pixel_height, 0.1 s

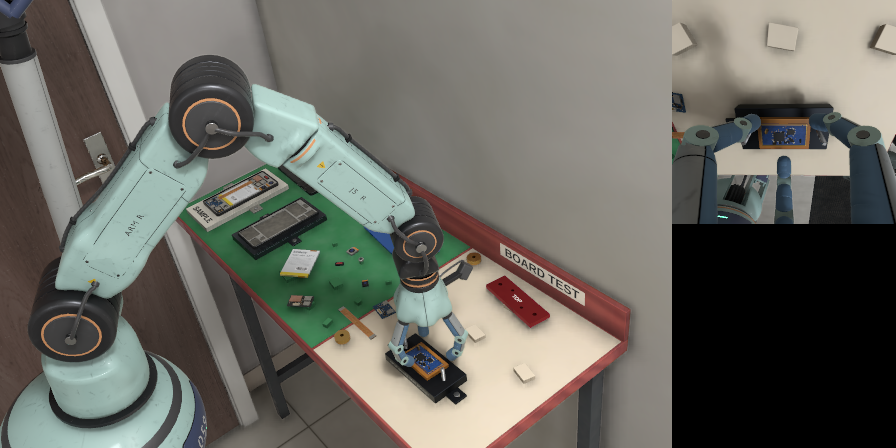R -7 908 851, -2 100 1, 7 1 -100, 62, tips 0 -38 146, 35 20 147, -33 19 146. Base. Camera 959, -11 59 80, 98 18 0

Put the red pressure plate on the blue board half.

R429336070500493500505t500497500i502501500m497502500
